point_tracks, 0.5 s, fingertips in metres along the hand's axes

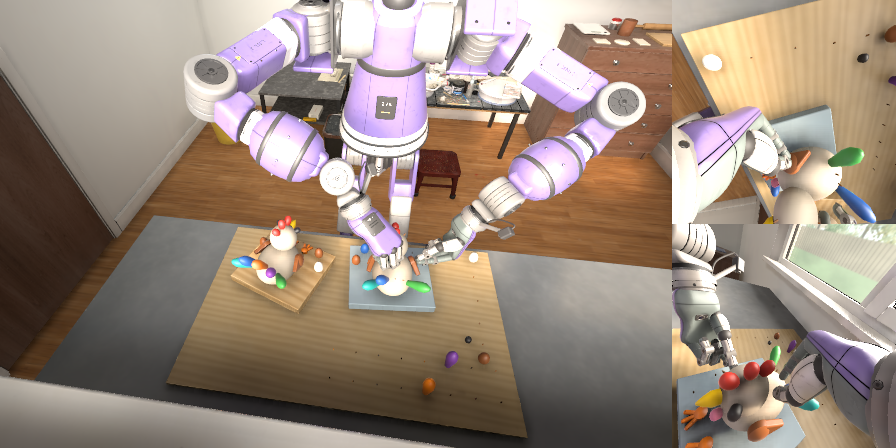R 115 78 754, 19 65 73, 60 51 -61, 4, tips 15 33 125, 16 61 125, 6 44 74, -10 40 66. L 202 83 816, -93 36 4, -25 -55 -80, 0, tips 13 -43 124, 16 -53 125, 7 -44 69, -10 -41 62. Base. Camera 728, 0 -70 -72
0: (382.3, 223.0, 0.666)
1: (383.5, 255.6, 0.761)
2: (391.2, 262.0, 0.746)
3 thumb: (0.015, 0.033, 0.125)
4 index: (0.016, 0.061, 0.125)
5 middle: (0.006, 0.044, 0.074)
6 ring: (-0.010, 0.040, 0.066)
10: (467.8, 239.8, 0.812)
11: (419.9, 256.1, 0.808)
12: (420.3, 260.1, 0.824)
13 thumb: (0.013, -0.043, 0.124)
14 index: (0.016, -0.053, 0.125)
15 middle: (0.007, -0.044, 0.069)
16 ring: (-0.010, -0.041, 0.062)
base: (0.000, 0.000, 0.000)

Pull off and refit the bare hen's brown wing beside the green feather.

0: (382.0, 223.1, 0.666)
1: (383.3, 255.7, 0.761)
2: (391.0, 262.1, 0.746)
3 thumb: (0.015, 0.033, 0.124)
6 ring: (-0.010, 0.040, 0.067)
10: (467.9, 239.8, 0.811)
11: (419.6, 253.8, 0.798)
12: (420.7, 262.9, 0.835)
13 thumb: (0.015, -0.017, 0.124)
14 index: (0.015, -0.076, 0.126)
15 middle: (0.006, -0.044, 0.074)
16 ring: (-0.010, -0.040, 0.066)
